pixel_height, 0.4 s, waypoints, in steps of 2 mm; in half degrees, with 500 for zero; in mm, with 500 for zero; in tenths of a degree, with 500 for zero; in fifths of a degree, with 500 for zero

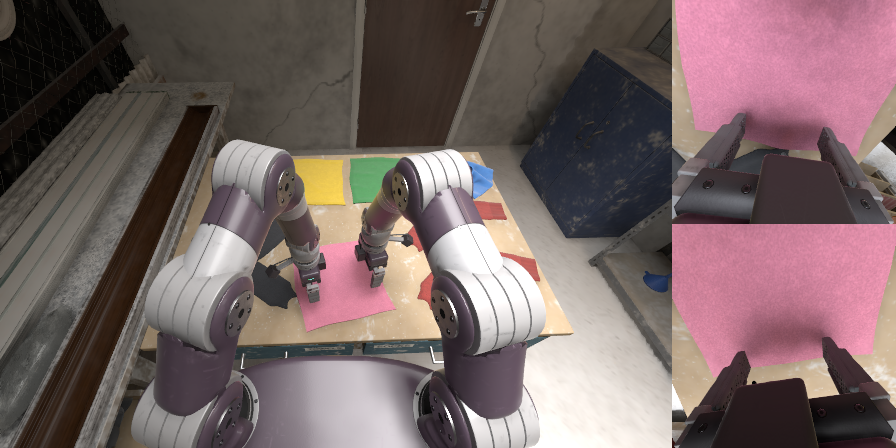R 97 740 415, 0 100 -1, -26 1 96, 94. L -73 743 372, 0 100 0, 27 0 -96, 94. Base. Head 0 52. Camera 1599, 0 79 62, 100 0 0

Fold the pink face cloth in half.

R368270419501500500500 L310284418
